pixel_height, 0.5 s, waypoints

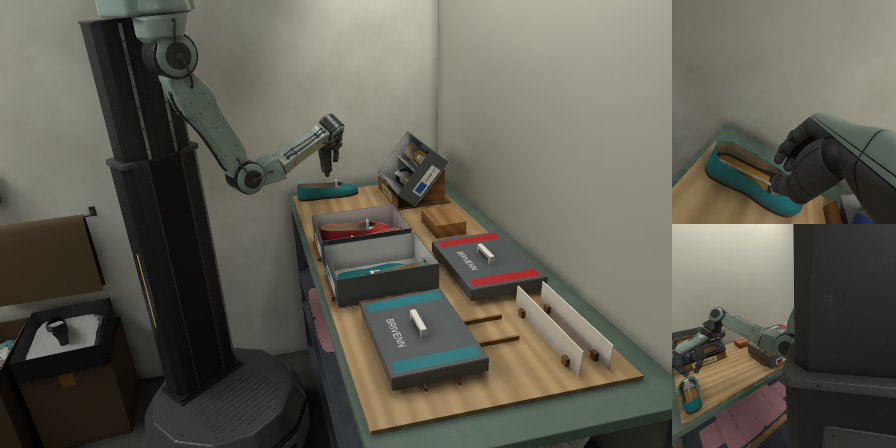R -81 639 1896, -3 98 18, -5 -18 98, 15, tips 20 39 149, 31 73 150, 8 73 150, -13 49 80. Base. Camera 767, -3 41 91, 100 7 0

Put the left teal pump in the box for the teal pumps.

R327186061500500500499t500500500i500500500m500500500r500500500 B500500500
